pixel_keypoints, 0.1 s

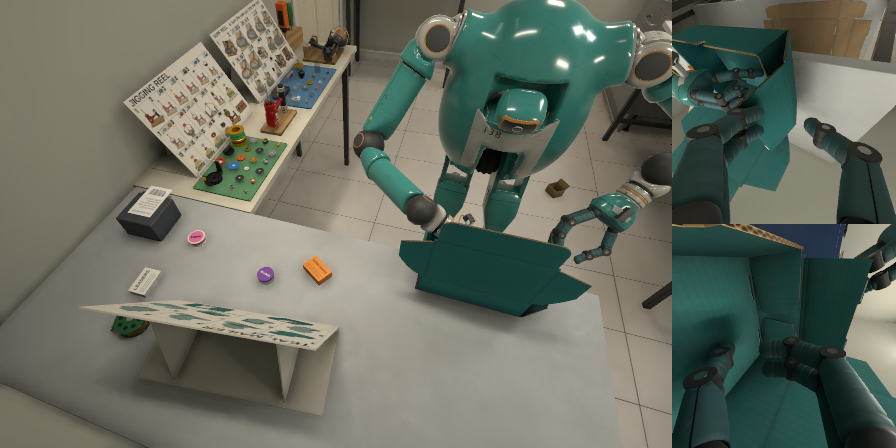R 398 100 835, 82 57 -5, 33 -53 -78, 34, tips 0 -66 149, 12 -14 125, -12 -14 125. L 535 56 795, -62 72 32, 77 64 3, 44, tips 0 31 145, 12 -30 147, -12 -30 146. Base. Camera 1580, -4 -64 -77

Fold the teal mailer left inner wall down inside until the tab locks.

R622520505655570507672554501t500492497i500497496m500497496 L776479498741551500718521500t500500500i500499500m500500500 B500500500
